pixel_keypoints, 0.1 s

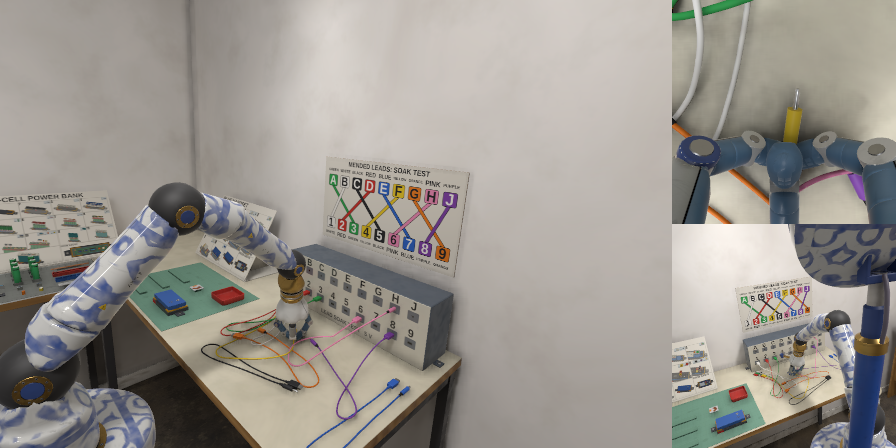R -121 326 990, -4 90 44, 91 21 -35, 9, tips 0 -5 133, 7 9 132, 19 -11 103. Base. Camera 561, 6 -97 -24

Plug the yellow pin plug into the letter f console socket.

R456606493454655492460658495t500507495i490488490m500500500
